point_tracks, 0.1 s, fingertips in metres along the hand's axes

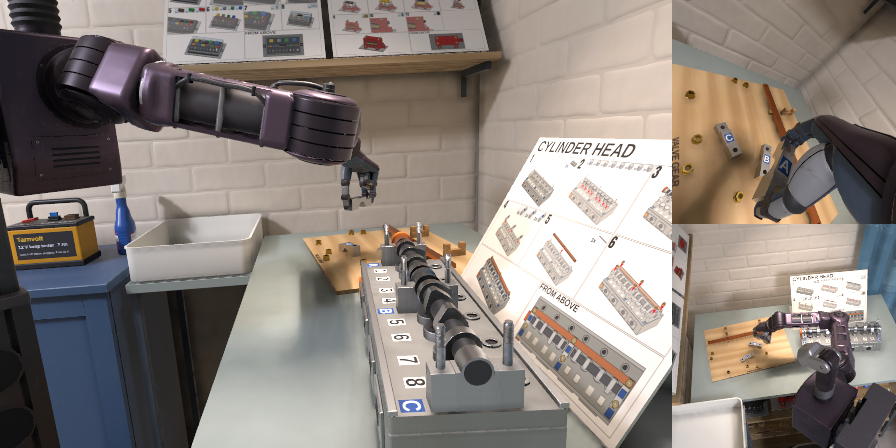R 46 -50 932, 5 98 21, 60 -20 77, 69, tips 12 0 105, 20 81 105, 5 82 105, -8 36 47, -18 35 43. Base. Camera 294, -5 -98 -21
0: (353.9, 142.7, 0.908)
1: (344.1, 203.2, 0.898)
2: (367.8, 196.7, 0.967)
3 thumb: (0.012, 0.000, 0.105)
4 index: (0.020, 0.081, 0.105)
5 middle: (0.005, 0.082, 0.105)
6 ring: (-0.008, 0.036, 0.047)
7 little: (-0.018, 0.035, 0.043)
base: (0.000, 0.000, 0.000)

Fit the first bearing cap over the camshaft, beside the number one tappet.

0: (358.2, 139.5, 0.881)
1: (350.5, 201.2, 0.877)
2: (370.5, 195.7, 0.934)
3 thumb: (0.013, 0.019, 0.105)
4 index: (0.019, 0.071, 0.106)
5 middle: (0.005, 0.073, 0.105)
6 ring: (-0.008, 0.035, 0.047)
